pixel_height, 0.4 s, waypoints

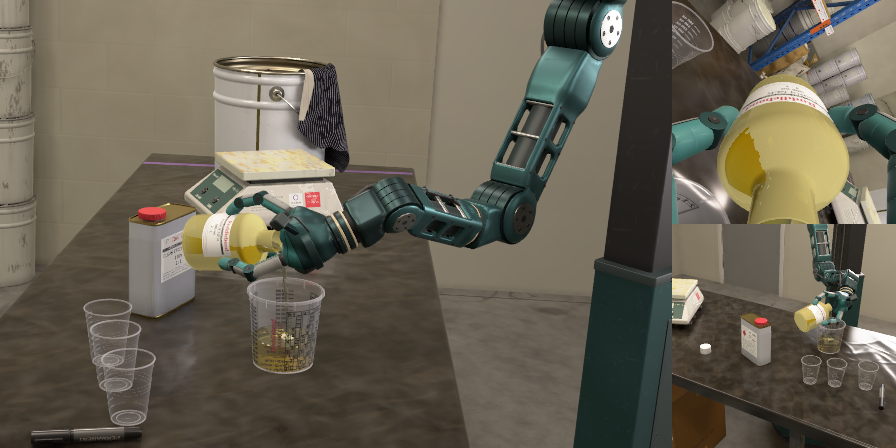R -120 470 1550, -88 19 43, 30 -49 82, 76, tips 0 -46 152, 39 23 152, -41 24 152. Camera 648, 1 27 96, 100 -5 0

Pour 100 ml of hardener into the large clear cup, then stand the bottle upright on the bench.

R239240177497500496485t500536488i459476480m543475480
